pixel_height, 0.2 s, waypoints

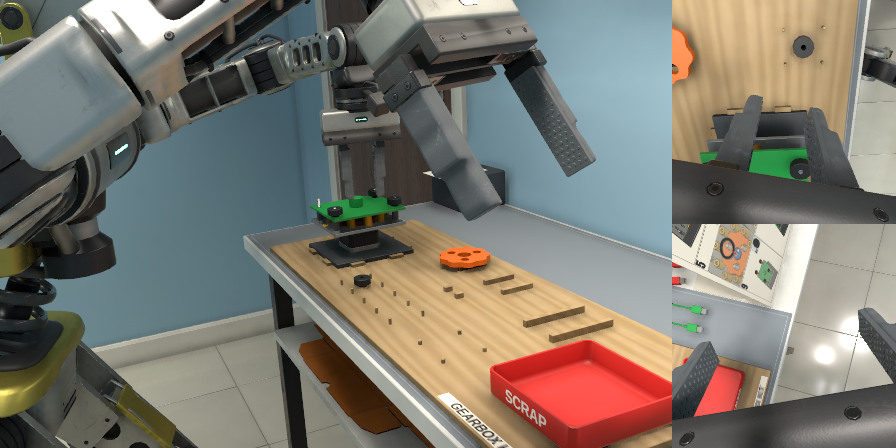R 108 90 403, 40 83 -38, -68 0 -73, 110. L 24 228 997, 0 100 0, -100 0 -9, 34. Base. Camera 378, -2 27 96, 100 8 0

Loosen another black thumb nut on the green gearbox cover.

R526170288500500500500 L378178150501563500500 B500500500
